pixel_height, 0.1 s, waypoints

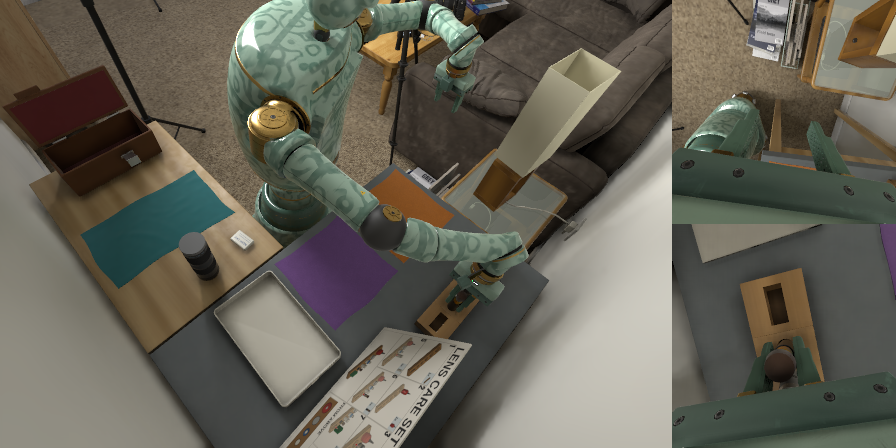R 358 870 314, -24 94 -24, -70 0 71, 23. L 400 757 941, 8 99 7, 66 -1 -75, 60. Base. Camera 935, 5 85 53, 100 -6 0

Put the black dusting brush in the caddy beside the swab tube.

R453303052500500500496 L446102178500501499500 B500500501
